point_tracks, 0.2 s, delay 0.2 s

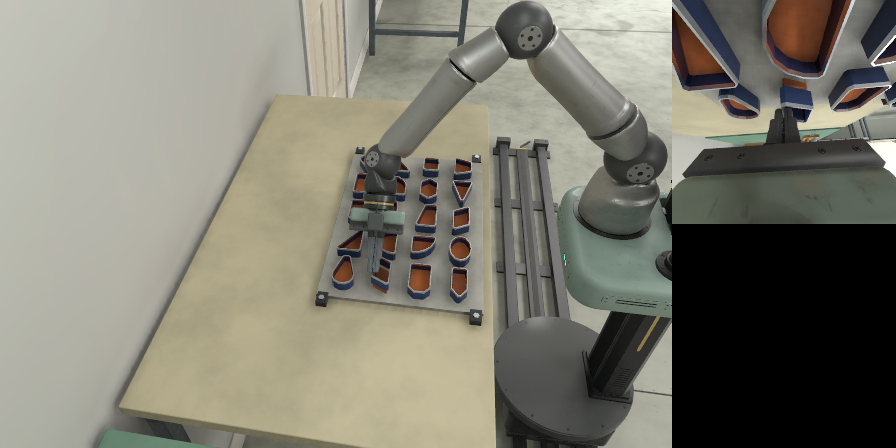R 79 90 1149, -9 100 4, 98 9 -17, 1. Base. Camera 915, -5 -72 -69
0: (377.4, 208.9, 1.145)
1: (367.3, 264.7, 1.151)
2: (377.2, 265.8, 1.147)
base: (0.000, 0.000, 0.000)

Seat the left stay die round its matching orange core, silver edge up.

0: (377.4, 213.5, 1.155)
1: (367.6, 268.8, 1.161)
2: (377.0, 269.8, 1.157)
